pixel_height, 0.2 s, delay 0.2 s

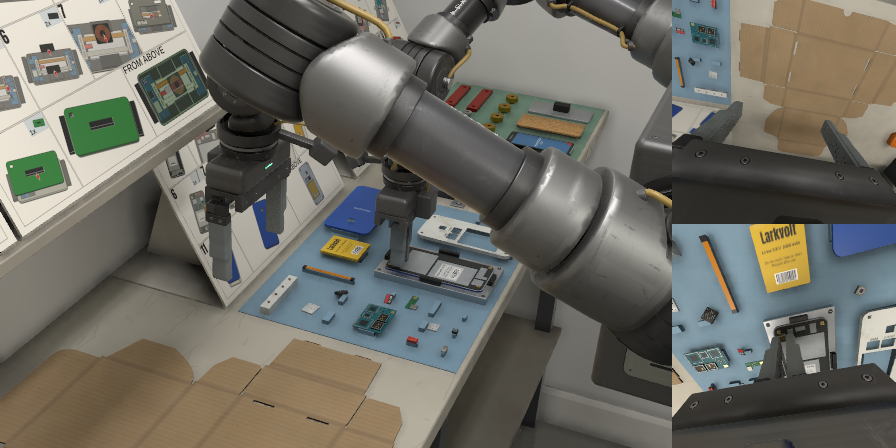R 122 789 1330, 0 100 0, 40 0 92, 8. L -77 608 1038, 0 100 0, -43 0 -90, 110. Base. Camera 823, 2 49 87, 100 -4 0

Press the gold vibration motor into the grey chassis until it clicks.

R398255033500500500492 L249244215 B500500500
